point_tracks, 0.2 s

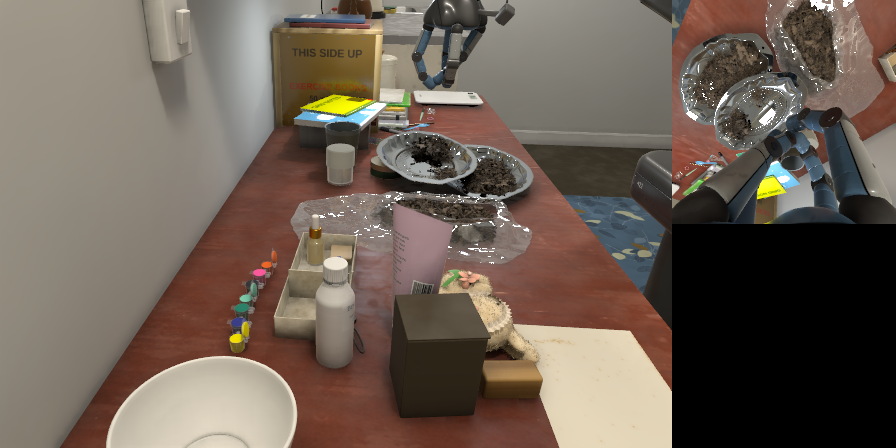R 194 -246 871, -2 89 45, -99 -6 8, 0, tips 0 19 137, 12 2 139, -1 27 145, -13 1 139. Camera 397, 1 -89 -45
0: (455.5, 6.5, 0.817)
1: (452.4, 81.8, 0.870)
2: (440.8, 81.3, 0.872)
3: (0.000, 0.019, 0.137)
4: (0.012, 0.002, 0.139)
5: (-0.001, 0.027, 0.145)
6: (-0.013, 0.001, 0.139)

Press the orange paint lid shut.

0: (455.5, 6.5, 0.817)
1: (454.6, 81.9, 0.870)
2: (438.5, 81.2, 0.872)
3: (0.000, -0.001, 0.147)
4: (0.021, 0.000, 0.111)
5: (0.000, 0.022, 0.112)
6: (-0.023, 0.000, 0.109)
